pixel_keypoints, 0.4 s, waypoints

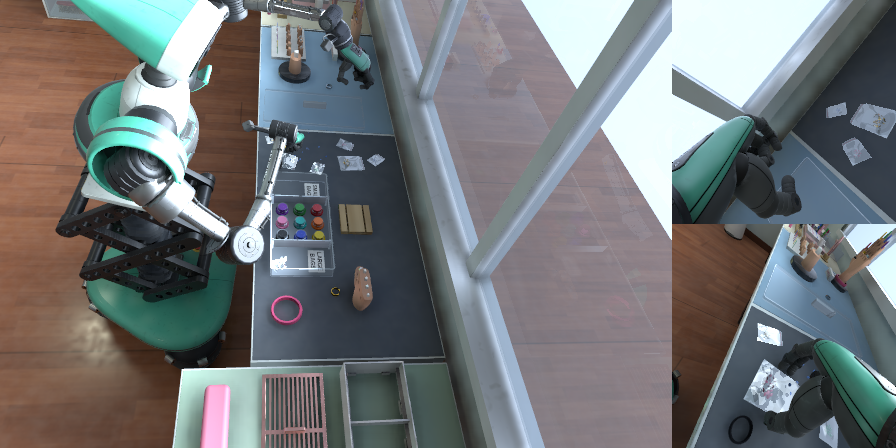R -165 -210 1477, -15 60 78, 16 -77 62, 57, tips 15 11 124, 24 83 126, 6 83 125, -10 40 66, -21 39 60. L 55 -432 1505, -13 61 78, -96 -29 6, 22, tips 17 -21 107, 16 -73 108, 6 -43 74, -10 -41 66, -21 -39 59. Base. Camera 1827, 14 -61 -78

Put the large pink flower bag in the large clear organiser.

R449355503443410505448388501t500500500i500500500r500500500l501500500 L523245500509291500524299500t500500500i500500500m500500500r500500499l499500500 B500500500
